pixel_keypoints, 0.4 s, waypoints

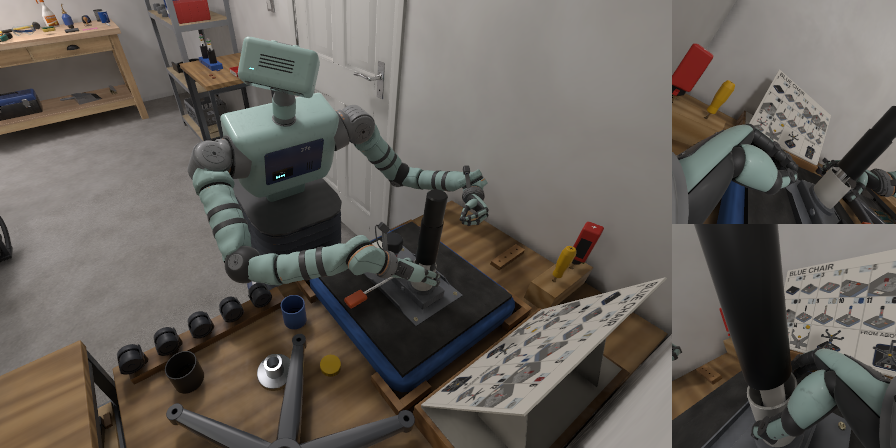R 224 119 907, 52 11 85, 75 42 -51, 62, tips 14 1 105, 18 76 105, 4 75 105. L 372 -14 1023, -77 48 -41, -63 -48 61, 0, tips 12 -34 104, 18 -42 105, 4 -41 105. Base. Camera 839, -3 -77 -64

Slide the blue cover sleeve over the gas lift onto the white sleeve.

R569567500570554504602582496t499494500i500507500m500508500 L651463500624489500630494500t501497500i499502499m499501500 B500500500
